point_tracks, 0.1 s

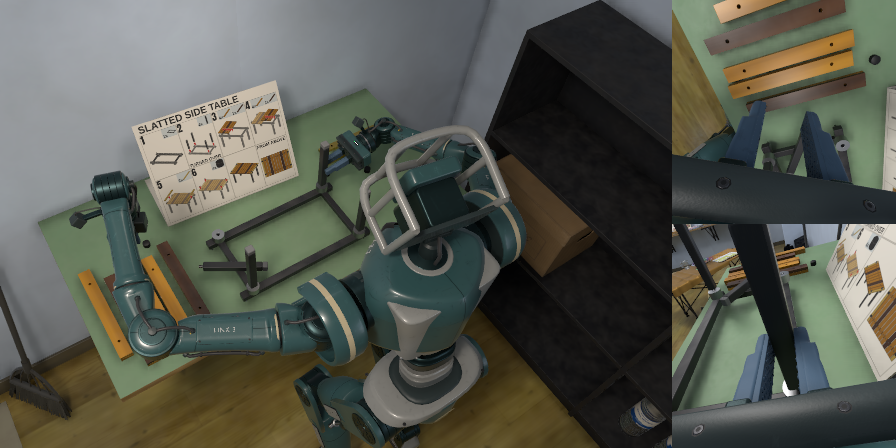R -28 -162 1705, -82 53 -19, -56 -70 45, 19. L -452 53 1334, -6 59 81, -7 -81 58, 33. Base. Camera 1416, 7 -58 -81
0: (359.7, 144.9, 1.727)
1: (329.1, 170.8, 1.696)
2: (321.6, 161.8, 1.713)
10: (120.6, 214.5, 1.237)
11: (134.2, 236.9, 1.349)
12: (131.2, 256.7, 1.318)
base: (0.000, 0.000, 0.000)

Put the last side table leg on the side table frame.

0: (361.0, 144.5, 1.732)
1: (328.5, 168.1, 1.705)
2: (324.6, 163.4, 1.714)
10: (120.7, 214.2, 1.238)
11: (134.3, 236.7, 1.350)
12: (131.3, 256.5, 1.319)
